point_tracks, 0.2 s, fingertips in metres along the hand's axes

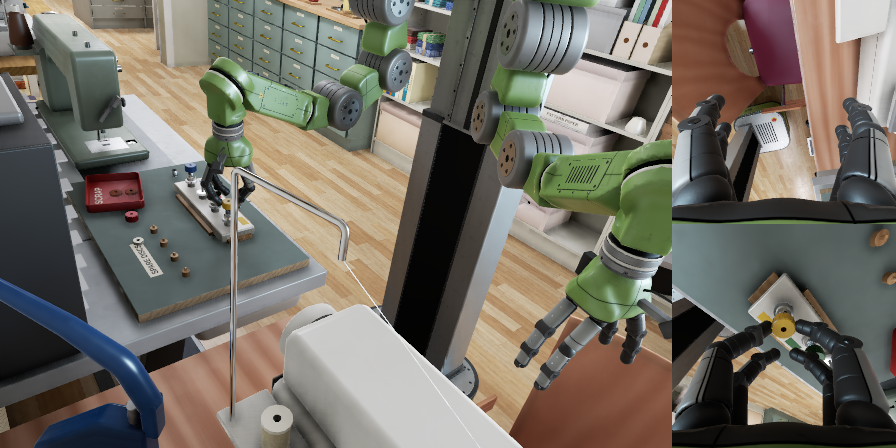R -225 -60 1056, -10 77 63, -99 -12 -1, 22, tips 18 -18 147, 18 19 147, -18 14 145, -18 -13 145. L 313 173 643, -12 85 52, -92 11 -38, 126, tips 18 74 147, 18 -74 147, -18 -74 147, -18 74 147. Base. Camera 625, 12 -85 -52
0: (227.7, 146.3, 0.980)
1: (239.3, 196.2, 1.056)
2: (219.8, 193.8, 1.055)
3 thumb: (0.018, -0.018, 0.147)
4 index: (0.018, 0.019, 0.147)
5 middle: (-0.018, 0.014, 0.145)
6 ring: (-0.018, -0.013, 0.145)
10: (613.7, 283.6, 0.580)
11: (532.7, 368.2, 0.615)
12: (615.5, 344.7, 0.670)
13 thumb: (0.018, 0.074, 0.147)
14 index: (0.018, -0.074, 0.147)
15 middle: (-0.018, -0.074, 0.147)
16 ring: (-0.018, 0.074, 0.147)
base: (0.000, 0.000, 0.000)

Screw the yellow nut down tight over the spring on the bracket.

0: (228.0, 146.6, 0.980)
1: (236.7, 196.7, 1.054)
2: (225.2, 194.2, 1.057)
3 thumb: (0.018, -0.008, 0.143)
4 index: (0.019, 0.006, 0.143)
5 middle: (-0.018, 0.006, 0.142)
6 ring: (-0.018, -0.005, 0.143)
10: (613.5, 283.3, 0.580)
11: (532.6, 368.0, 0.615)
12: (615.4, 344.5, 0.670)
